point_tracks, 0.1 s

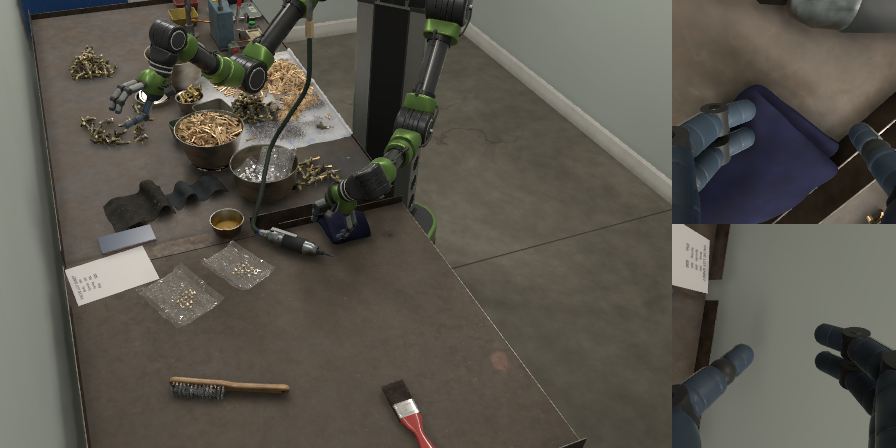R -544 -278 1771, -57 76 -32, -22 -51 -83, 45, tips 0 -32 145, 12 31 146, -12 31 146. L -10 10 1934, -20 68 70, -85 -48 22, 71, tips 0 59 145, 12 -29 147, -12 -29 146. Camera 1286, 2 -77 -64
0: (153.0, 81.7, 1.809)
1: (128.3, 122.4, 1.798)
2: (116.2, 105.9, 1.744)
3: (0.000, -0.032, 0.145)
4: (0.012, 0.031, 0.146)
5: (-0.012, 0.031, 0.146)
10: (340.2, 196.2, 1.849)
11: (317.7, 218.9, 1.944)
12: (345.4, 234.6, 1.923)
13: (0.000, 0.059, 0.145)
14: (0.012, -0.029, 0.147)
15: (-0.012, -0.029, 0.146)

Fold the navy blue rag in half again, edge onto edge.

0: (153.1, 81.8, 1.809)
1: (128.4, 122.4, 1.798)
2: (116.3, 105.9, 1.744)
4: (0.012, 0.031, 0.147)
5: (-0.012, 0.031, 0.147)
10: (340.0, 199.5, 1.857)
11: (317.6, 222.0, 1.951)
12: (345.1, 237.6, 1.931)
13: (0.000, 0.059, 0.146)
14: (0.012, -0.030, 0.147)
15: (-0.012, -0.029, 0.147)
